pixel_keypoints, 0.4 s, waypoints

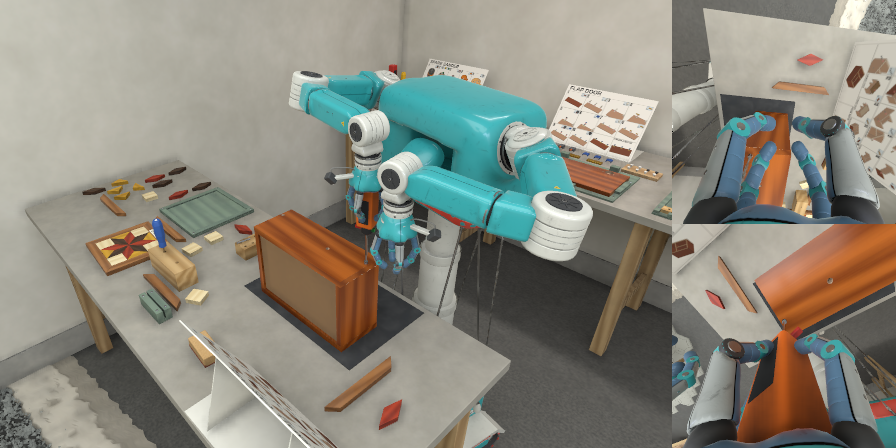R 74 -24 1144, 2 85 53, 53 -46 72, 35, tips 0 -23 122, 24 0 122, 0 25 123, -24 0 122. L 126 84 1035, 1 85 52, 8 52 -85, 30, tips 0 22 123, 21 0 123, 0 -21 123, -21 0 123. Base. Camera 967, -2 -85 -52

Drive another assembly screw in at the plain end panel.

R530421504525494509533483499t500533477i456499462m500454461r545499461 L560486500558566502555549497t500500500i500500500m500500500r500500500 B500500500
